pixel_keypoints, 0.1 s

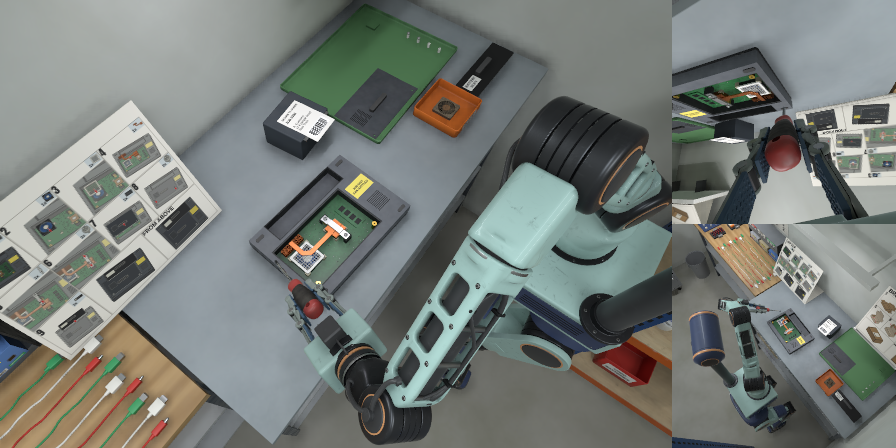R -54 129 753, -44 -35 82, -77 63 -15, 31. Base. Camera 884, 0 -45 -89

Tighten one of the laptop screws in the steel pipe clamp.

R498602473481559489474570497 B500500500
